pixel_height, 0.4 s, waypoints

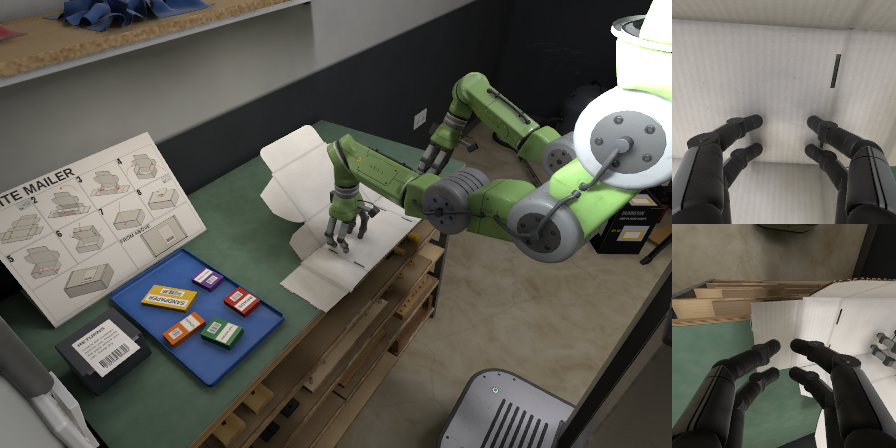R 252 643 1038, -36 93 -11, -53 -29 -80, 10, tips 18 -11 147, 18 15 147, -18 13 147, -18 -13 147. L 6 709 825, 0 100 1, -60 0 -80, 48, tips 19 33 146, 18 -32 146, -18 -33 146, -18 33 146. Base. Camera 727, -2 62 78, 100 4 0

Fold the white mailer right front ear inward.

R432172086493498497490t500507500i500492500m500491500r500508500 L348241006499501499507t500501500i500495501m500499500r500500501 B500500500
